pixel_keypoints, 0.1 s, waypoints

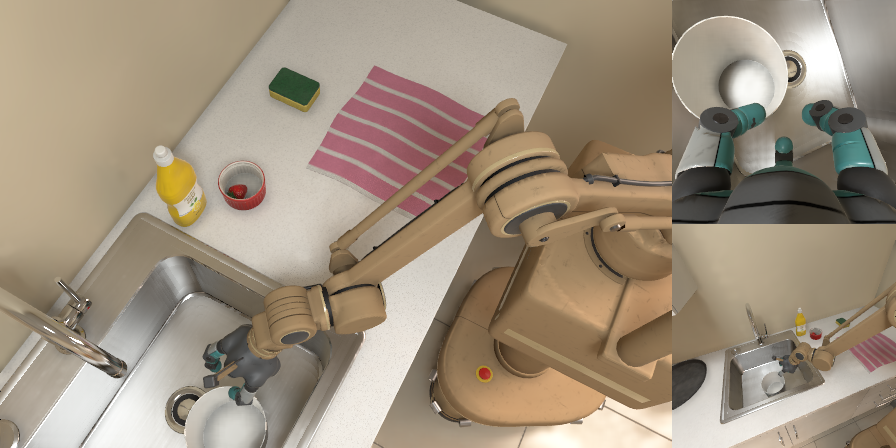R -180 261 1025, -51 56 65, -24 -82 52, 44, tips 0 -33 120, 28 16 119, -28 16 119. Camera 1941, 0 -42 -91

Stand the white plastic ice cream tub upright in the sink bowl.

R430656445403733447397675451t500499500i500500500m500500501
